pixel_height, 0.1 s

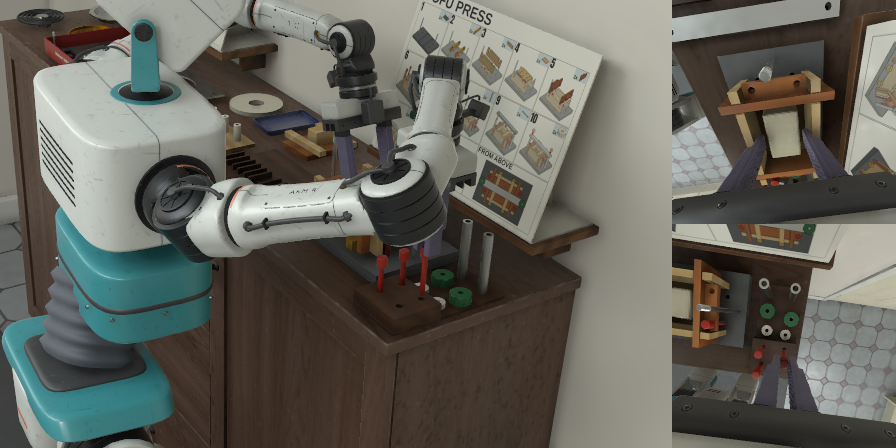R 172 788 1452, 0 100 0, 56 0 -83, 14. L 100 826 1689, 19 95 -26, 83 -1 56, 63. Base. Camera 913, 2 46 89, 100 -5 0

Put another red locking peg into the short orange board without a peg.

R421204177500500500486 L372175120501502500500 B500500500
